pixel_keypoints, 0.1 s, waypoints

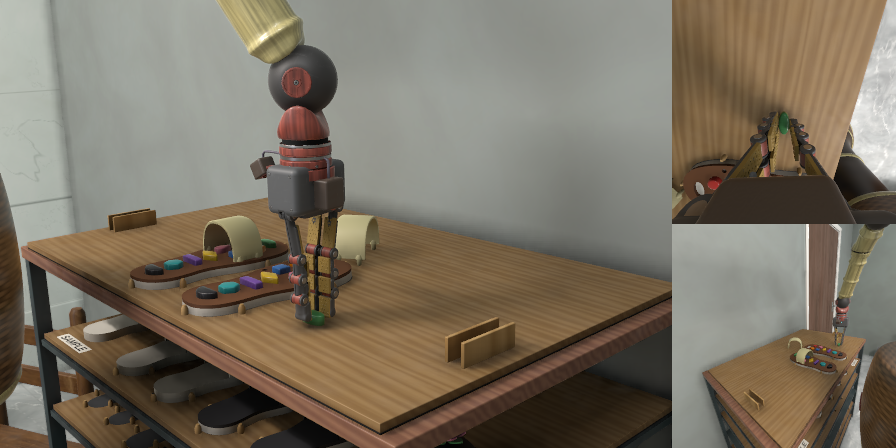R -31 99 983, 3 97 24, -66 20 -73, 17. Base. Camera 369, -3 -97 -24

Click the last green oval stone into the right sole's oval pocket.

R473419547484547542470555550 B500501500
